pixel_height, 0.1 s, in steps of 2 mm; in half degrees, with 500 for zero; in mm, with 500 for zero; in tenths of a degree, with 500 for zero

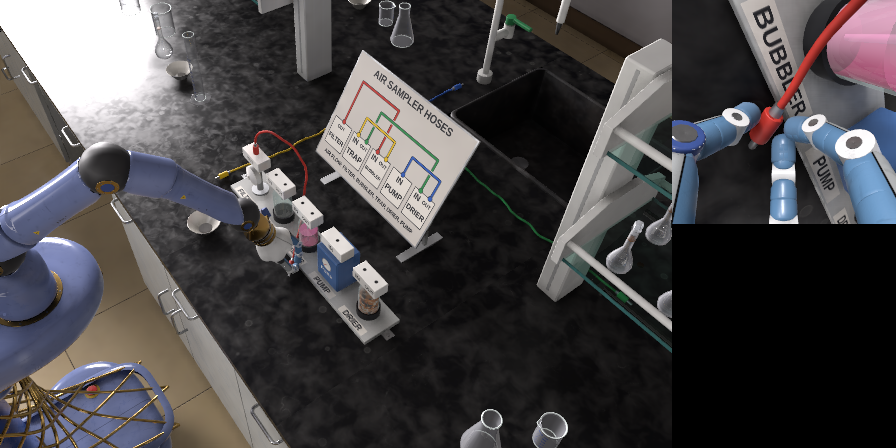R -106 1302 1003, 39 90 17, 90 -33 -30, 14, tips 0 -28 150, 7 5 147, -8 4 147. Base. Camera 2152, 0 76 66, 100 0 0

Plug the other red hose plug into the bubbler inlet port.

R289257435500500500501t500496498i500499500m501500500 B500500500
